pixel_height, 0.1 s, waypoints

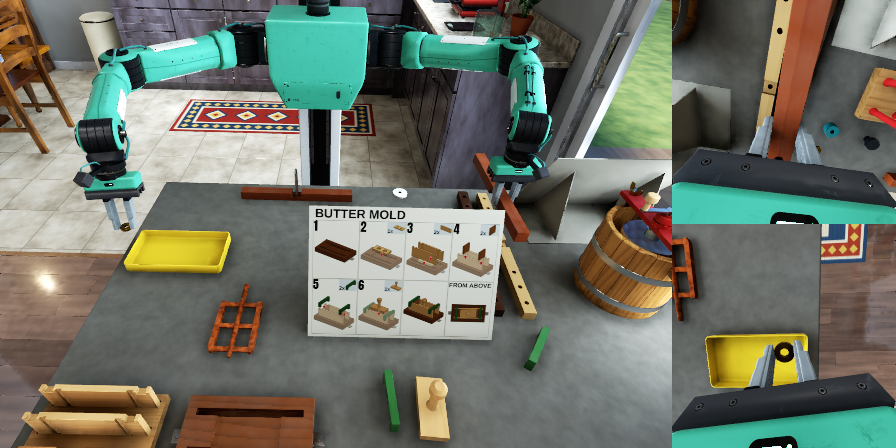R -485 619 703, 3 97 -25, -99 0 -14, 25. L 452 621 824, 1 100 0, -100 1 -1, 29. Base. Camera 787, 1 65 76, 100 -2 0

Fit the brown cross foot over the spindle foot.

R124223168501500500475 L483195167500499500471 B500500500
